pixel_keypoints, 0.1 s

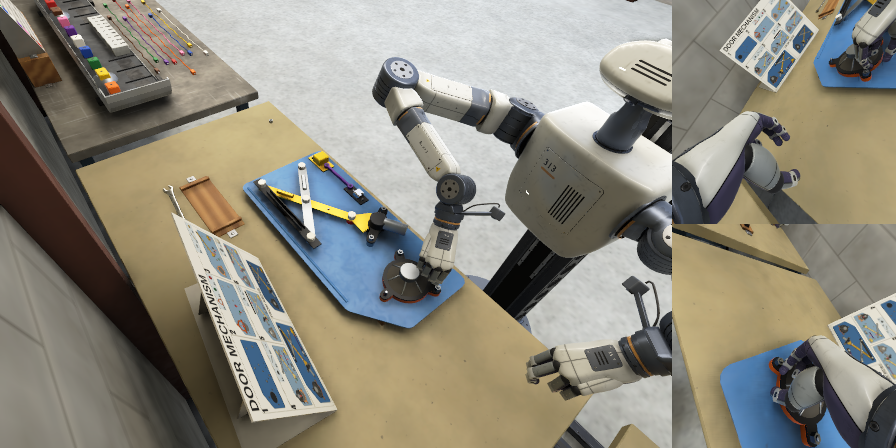R 245 126 914, -6 63 77, -26 74 -62, 12, tips 15 26 125, 16 63 125, 6 43 74, -10 40 66, -22 39 59. L 389 271 668, -6 63 77, 100 2 6, 47, tips 15 -16 124, 24 -78 125, 6 -78 125, -10 -41 66, -21 -39 60. Base. Camera 826, 6 -63 -77

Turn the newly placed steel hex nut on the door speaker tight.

R615534498601567501600587496i499504500m500500500r500500500l501500499 L752685500729722500696722500t500500500i500500500m500500500r500500500l500500500 B500500500
